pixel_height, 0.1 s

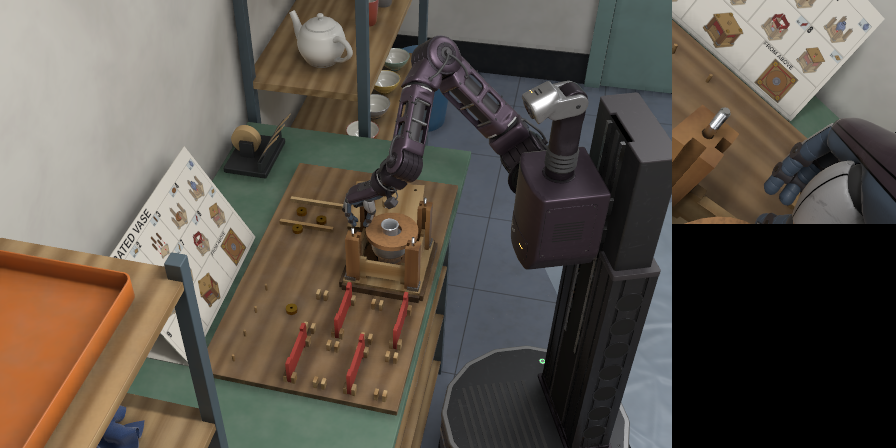R 2 1318 1475, -2 100 0, -95 -2 31, 14, tips 13 25 105, 20 50 105, 5 52 105, -9 36 47, -18 35 42. Base. Camera 1468, -3 67 74, 100 4 0

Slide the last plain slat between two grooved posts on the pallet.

R358217160500500500502t500498500i500500500m500499500r500500500l500500500 B500500500
